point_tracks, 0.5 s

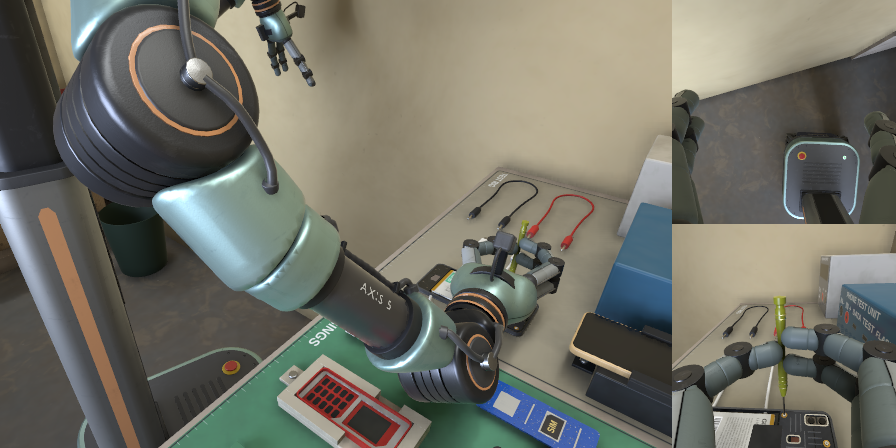R 237 30 574, 58 -42 70, 82 28 -51, 0, tips 0 -10 130, 12 6 131, -12 6 131. L -98 -358 1064, 31 69 65, 54 43 -72, 126, tips 0 75 145, 12 -74 147, -12 -74 147. Base. Camera 398, 0 -86 -51
0: (488.0, 295.9, 0.490)
1: (511.7, 243.9, 0.579)
2: (527.7, 248.7, 0.569)
3: (0.000, -0.010, 0.130)
4: (0.012, 0.006, 0.131)
5: (-0.012, 0.006, 0.131)
10: (273.6, 23.0, 0.986)
11: (309.0, 78.9, 1.012)
12: (279.7, 67.0, 1.117)
13: (0.000, 0.075, 0.145)
14: (0.012, -0.074, 0.147)
15: (-0.012, -0.074, 0.147)
base: (0.000, 0.000, 0.000)

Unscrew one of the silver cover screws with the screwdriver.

0: (483.8, 287.0, 0.490)
1: (514.7, 239.0, 0.576)
2: (530.5, 244.2, 0.564)
3: (0.000, 0.006, 0.121)
4: (0.012, -0.012, 0.116)
5: (-0.012, -0.013, 0.113)
10: (274.1, 23.0, 0.986)
11: (309.4, 79.0, 1.012)
12: (280.1, 67.1, 1.117)
